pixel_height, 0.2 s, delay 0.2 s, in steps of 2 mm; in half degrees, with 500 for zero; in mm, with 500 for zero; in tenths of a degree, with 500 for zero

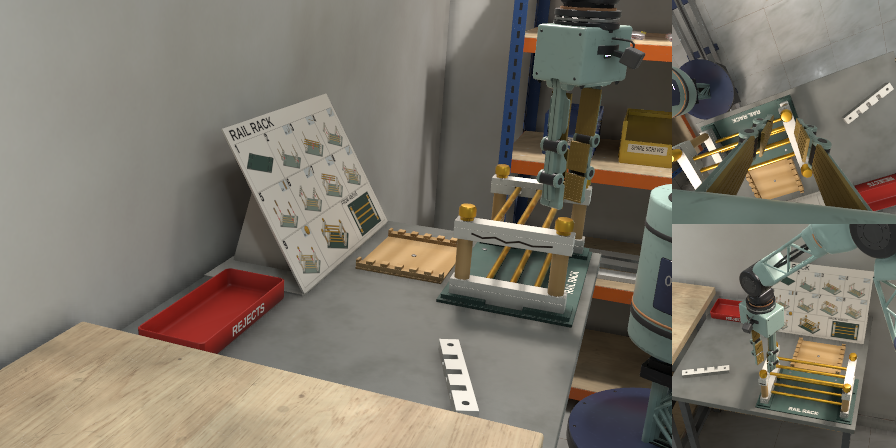R 355 307 1096, 0 100 0, -77 0 -63, 44. Base. Camera 1316, 1 32 95, 100 -3 0

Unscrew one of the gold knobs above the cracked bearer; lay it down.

R567189504500570500500 B500500500
